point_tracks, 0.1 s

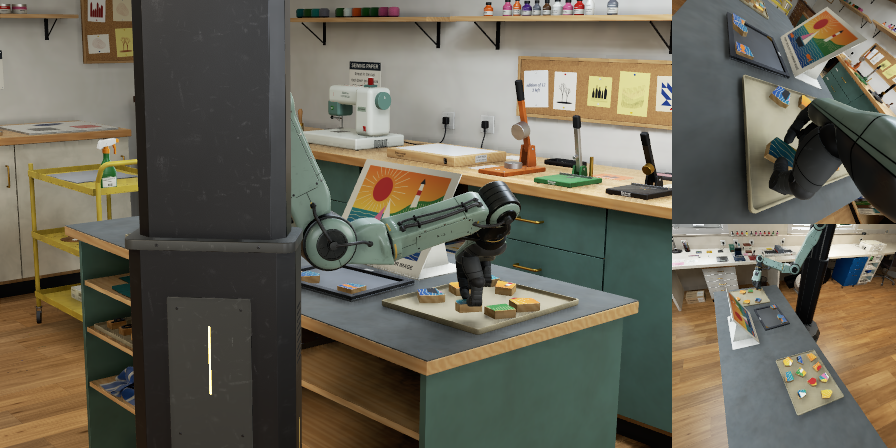R 275 164 2023, 0 98 20, -9 -20 98, 15, tips 22 32 129, 23 79 131, 8 53 77, -13 50 68. Base. Camera 599, 0 -98 -20
0: (470.1, 245.9, 1.999)
1: (470.7, 305.2, 2.006)
2: (466.8, 300.4, 2.040)
3: (0.022, 0.032, 0.129)
4: (0.023, 0.079, 0.131)
5: (0.008, 0.053, 0.077)
6: (-0.013, 0.050, 0.068)
base: (0.000, 0.000, 0.000)

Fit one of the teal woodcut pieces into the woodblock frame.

0: (463.5, 236.8, 2.010)
1: (462.7, 294.9, 2.023)
2: (460.8, 292.1, 2.044)
3: (0.023, 0.039, 0.127)
4: (0.024, 0.073, 0.128)
5: (0.008, 0.055, 0.076)
6: (-0.014, 0.051, 0.068)
